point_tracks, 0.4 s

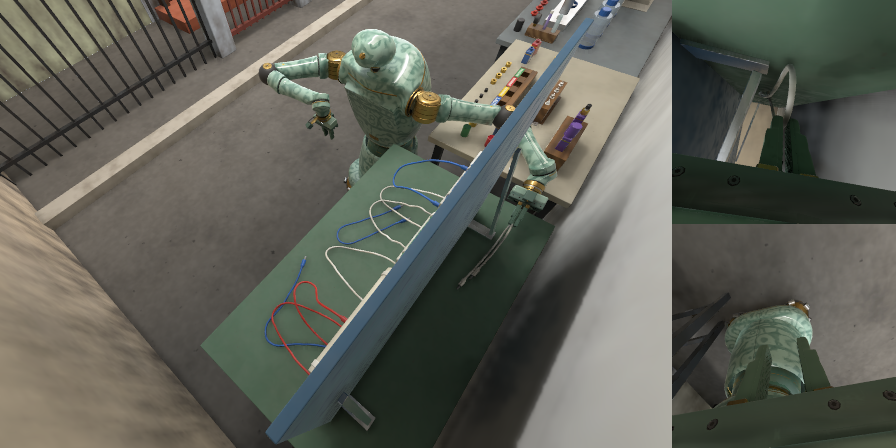R -34 -437 1544, 15 42 90, -75 -54 38, 30. L 626 -5 1108, -49 87 1, 82 46 -35, 5. Base. Camera 1859, -6 -51 -86
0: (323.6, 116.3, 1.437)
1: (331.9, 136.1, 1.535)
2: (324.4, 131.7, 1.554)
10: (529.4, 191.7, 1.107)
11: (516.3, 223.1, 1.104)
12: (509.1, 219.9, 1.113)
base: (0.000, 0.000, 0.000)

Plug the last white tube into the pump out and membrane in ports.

0: (323.6, 116.3, 1.437)
1: (331.9, 136.2, 1.535)
2: (324.4, 131.7, 1.554)
10: (529.6, 191.8, 1.107)
11: (515.7, 222.9, 1.104)
12: (510.0, 220.3, 1.111)
